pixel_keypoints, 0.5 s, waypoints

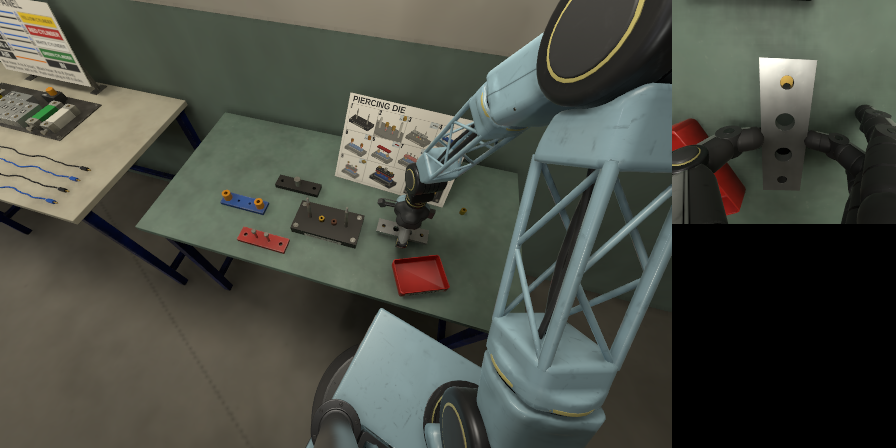R 224 26 916, 0 51 86, 30 -82 49, 45, tips 0 -35 158, 30 95 176, 0 33 161, -30 94 176. Camera 821, 0 -51 -86

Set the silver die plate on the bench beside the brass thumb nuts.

R573481501563524498566496503t500496508i500501500m500504502r500501500
